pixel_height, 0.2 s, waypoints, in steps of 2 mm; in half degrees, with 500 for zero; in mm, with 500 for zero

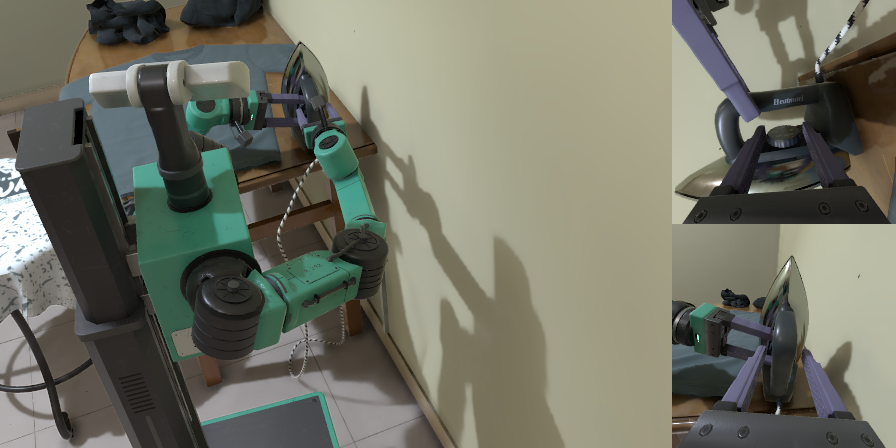R -125 807 1374, -21 13 97, 98 -1 21, 52. L -148 835 1425, 92 27 29, -33 93 17, 54. Camera 1661, -6 63 77, 100 10 0

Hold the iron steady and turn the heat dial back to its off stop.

R314110427500500500492 L307110413500500499500
